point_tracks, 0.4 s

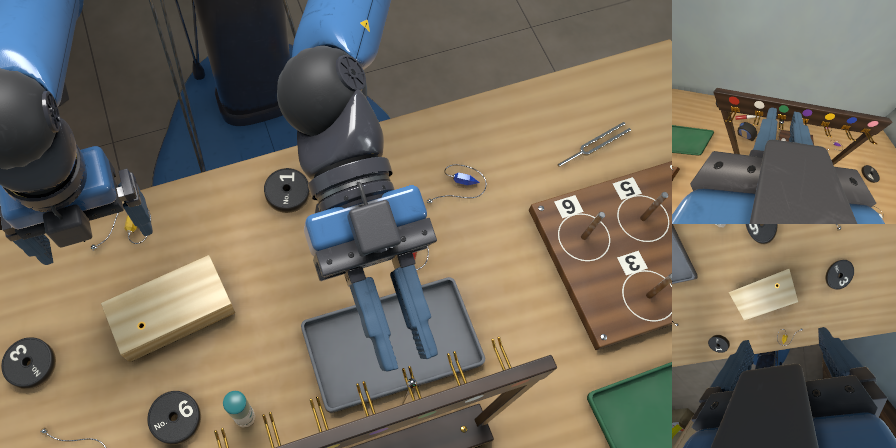R -252 10 763, 0 40 92, -95 28 -12, 94. L 55 100 587, 30 94 -13, -95 28 -12, 22. Base. Camera 883, 0 -40 -92
0: (51.3, 180.1, 0.653)
1: (146.4, 217.2, 0.770)
2: (37.5, 248.7, 0.756)
10: (358.4, 206.7, 0.603)
11: (379.4, 356.2, 0.584)
12: (428.8, 340.1, 0.589)
base: (0.000, 0.000, 0.000)

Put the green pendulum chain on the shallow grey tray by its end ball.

0: (51.4, 180.6, 0.653)
1: (146.5, 217.6, 0.770)
2: (37.6, 249.1, 0.756)
10: (364.5, 230.5, 0.606)
11: (385.3, 380.0, 0.588)
12: (434.4, 363.8, 0.593)
